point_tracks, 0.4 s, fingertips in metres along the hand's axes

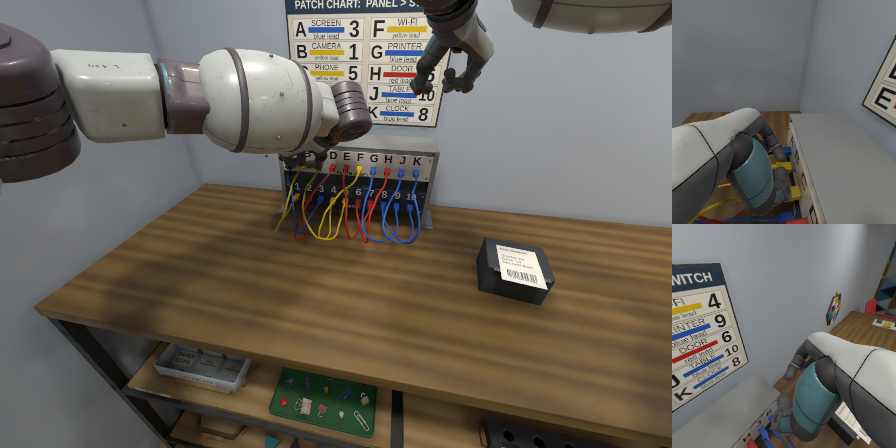R 199 -260 543, -14 41 90, 96 -15 22, 14, tips 24 34 133, 26 83 135, 9 54 93. L -86 -155 733, 3 36 93, 100 6 -6, 1, tips 20 -42 133, 27 -70 136, 9 -56 78. Base. Head -5 34. Camera 458, 0 -83 -56
0: (470.3, 29.4, 0.434)
1: (427.3, 92.9, 0.539)
2: (442.4, 92.1, 0.546)
3 thumb: (0.024, 0.034, 0.133)
4 index: (0.026, 0.083, 0.135)
5 middle: (0.009, 0.054, 0.093)
10: (295.4, 136.0, 0.621)
11: (306.8, 165.6, 0.732)
12: (299.1, 165.3, 0.733)
13 thumb: (0.020, -0.042, 0.133)
14 index: (0.027, -0.070, 0.136)
15 middle: (0.009, -0.056, 0.078)
base: (0.000, 0.000, 0.000)
head: (-0.086, 0.592)

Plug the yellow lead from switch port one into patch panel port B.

0: (469.5, 30.7, 0.437)
1: (426.8, 93.6, 0.542)
2: (441.9, 92.8, 0.549)
4 index: (0.025, 0.083, 0.135)
10: (297.0, 138.7, 0.630)
11: (307.3, 166.3, 0.743)
12: (300.1, 165.9, 0.744)
13 thumb: (0.028, -0.064, 0.121)
14 index: (0.032, -0.049, 0.122)
head: (-0.085, 0.592)
